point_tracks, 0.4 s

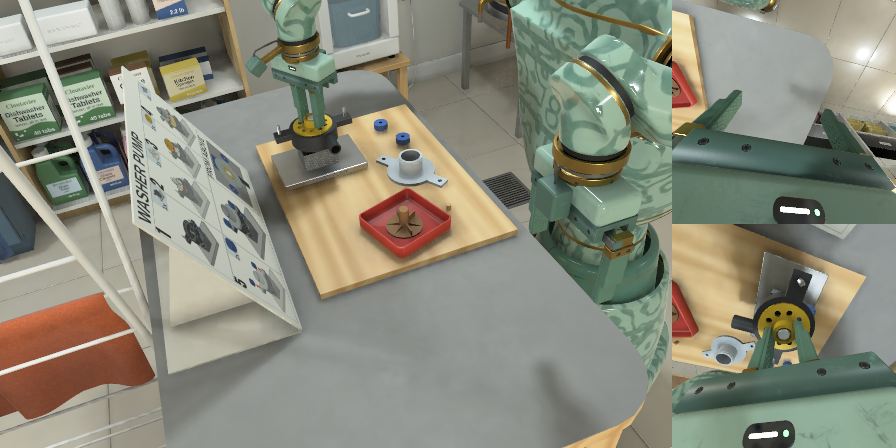R -44 -191 1050, 12 74 66, -75 -37 55, 28. L 262 35 661, 11 75 66, 31 60 -74, 110. Base. Camera 658, -11 -75 -66
0: (299.7, 53.7, 0.971)
1: (320.2, 120.0, 1.037)
2: (300.9, 112.8, 1.063)
10: (585.6, 167.7, 0.582)
11: (605.3, 293.6, 0.613)
12: (535.5, 219.2, 0.709)
base: (0.000, 0.000, 0.000)

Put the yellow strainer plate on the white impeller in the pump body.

0: (300.2, 57.1, 0.974)
1: (314.9, 120.8, 1.048)
2: (306.8, 117.8, 1.059)
10: (585.8, 167.7, 0.582)
11: (605.4, 293.7, 0.613)
12: (535.7, 219.3, 0.709)
